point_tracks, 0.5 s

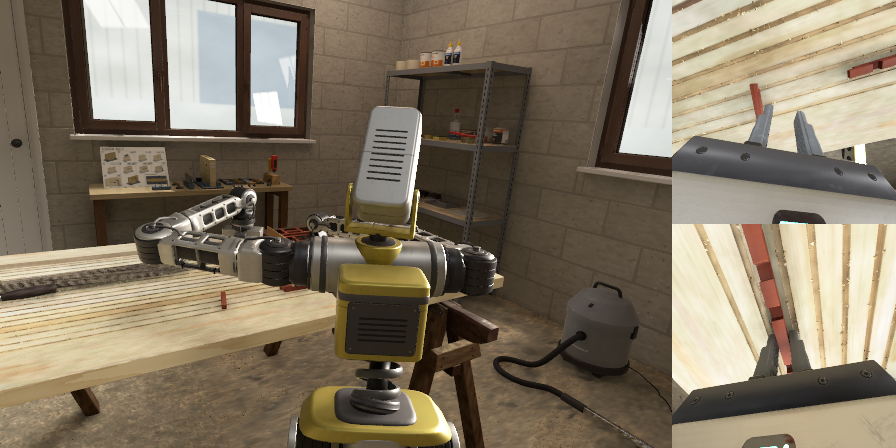R -69 195 1401, -6 97 25, -51 -24 83, 16. L -279 127 1248, -6 97 26, 100 5 2, 30. Base. Camera 1312, 6 -97 -25
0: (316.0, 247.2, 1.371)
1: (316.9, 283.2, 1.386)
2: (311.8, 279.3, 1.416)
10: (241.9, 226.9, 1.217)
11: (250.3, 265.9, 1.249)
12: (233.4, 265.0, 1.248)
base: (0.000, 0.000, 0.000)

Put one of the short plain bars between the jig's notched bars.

0: (316.2, 242.0, 1.367)
1: (316.0, 277.3, 1.388)
2: (313.2, 275.2, 1.405)
10: (239.3, 228.8, 1.216)
11: (247.8, 267.8, 1.248)
12: (230.8, 267.1, 1.245)
